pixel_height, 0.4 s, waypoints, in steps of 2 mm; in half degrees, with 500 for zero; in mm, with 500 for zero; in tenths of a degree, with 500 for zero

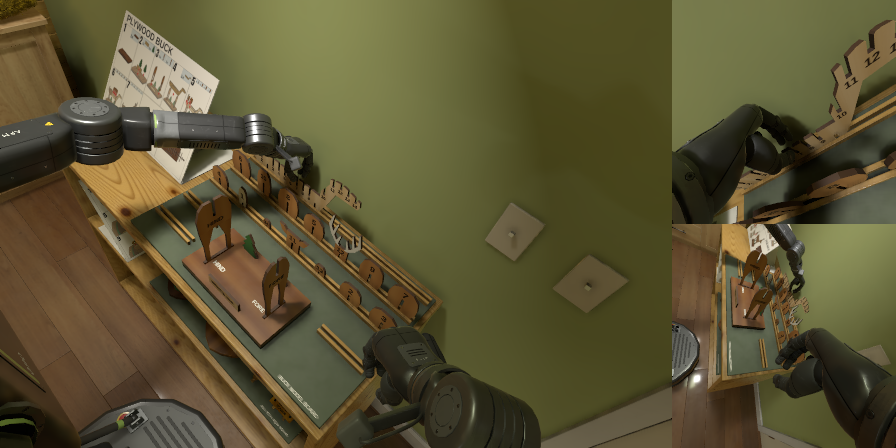R 136 547 189, 0 100 0, -20 0 98, 14, tips 15 32 124, 24 62 125, 6 61 126, -10 40 66, -22 39 60. L 6 754 787, 7 99 8, -68 11 -72, 14, tips 15 -32 124, 23 -61 126, 7 -62 126, -10 -40 66, -22 -39 60. Base. Camera 1703, 11 76 64, 99 -14 0

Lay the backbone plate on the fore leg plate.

R378380578500500500501t500500500i500500500m500500500r500500499l500500500 L297179465500499500501t500501500r500500499l501500499 B500500500
